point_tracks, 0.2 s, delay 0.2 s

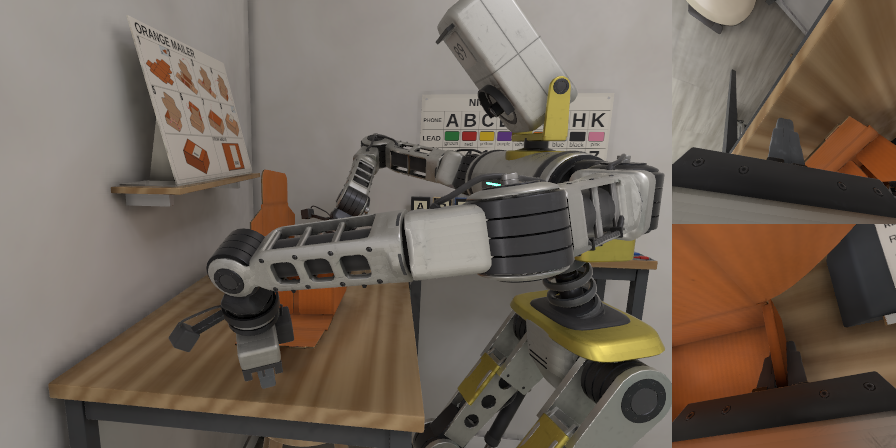R -62 132 980, -47 87 12, 14 -6 99, 9. L -97 216 589, 5 83 56, -25 -53 81, 0. Base. Camera 349, 1 -98 -18
0: (332.7, 234.6, 0.965)
1: (307.4, 280.3, 0.965)
2: (309.9, 277.9, 0.994)
10: (252.9, 316.3, 0.522)
11: (265.3, 370.2, 0.597)
12: (267.0, 381.9, 0.581)
base: (0.000, 0.000, 0.000)

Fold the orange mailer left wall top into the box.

0: (332.6, 234.6, 0.966)
1: (307.9, 280.0, 0.969)
2: (309.6, 278.4, 0.989)
10: (255.2, 314.4, 0.529)
11: (267.4, 367.0, 0.605)
12: (269.1, 378.6, 0.589)
